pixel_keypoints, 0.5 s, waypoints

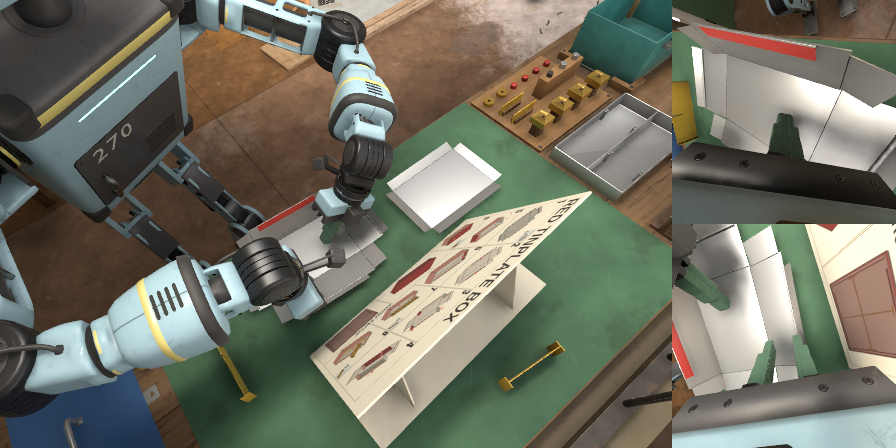R -43 119 710, 24 27 93, 53 77 -36, 25. L -19 26 811, -36 69 63, 77 -17 61, 0. Base. Camera 725, -10 -50 -86

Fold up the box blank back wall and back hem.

R462605538475595533488626536 L511462519496521520486525516 B500500500
